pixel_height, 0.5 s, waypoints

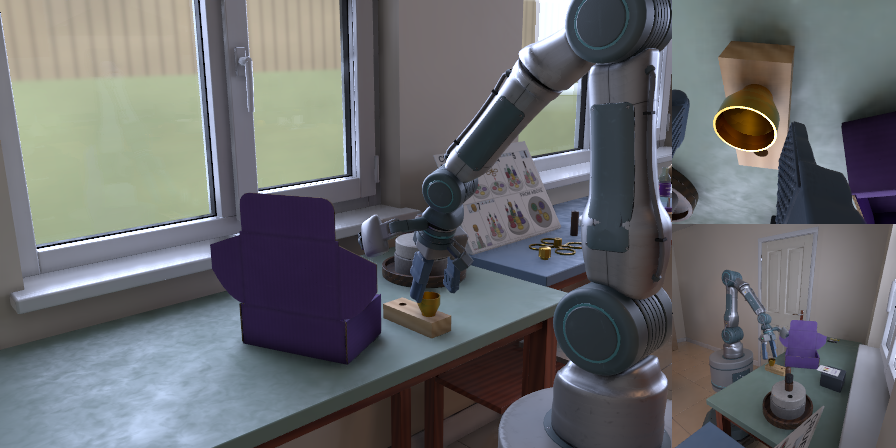R 148 430 1160, -17 91 37, -91 0 -41, 62. Base. Camera 516, -1 24 97, 100 3 0

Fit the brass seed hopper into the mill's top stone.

R417300065501500500497 B500500500
